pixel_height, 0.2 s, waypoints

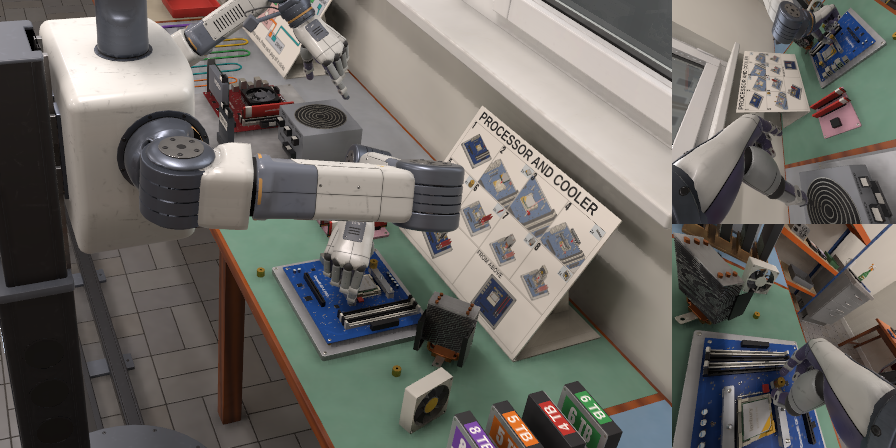R 113 958 1203, 0 100 0, -21 0 -98, 11, tips 15 28 124, 15 66 126, 6 43 74, -10 40 66, -21 39 60. L 47 766 1637, 25 94 23, -69 0 73, 65, tips 15 7 124, 15 -101 125, 6 -44 74, -10 -40 66, -21 -39 60. Camera 1008, 5 56 83, 100 -8 0

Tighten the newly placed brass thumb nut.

R353291050500445500499t500500500i500500500m500500500r500500500l500500500 L326083242500500500499t500500500m500500499r500500500l500500500
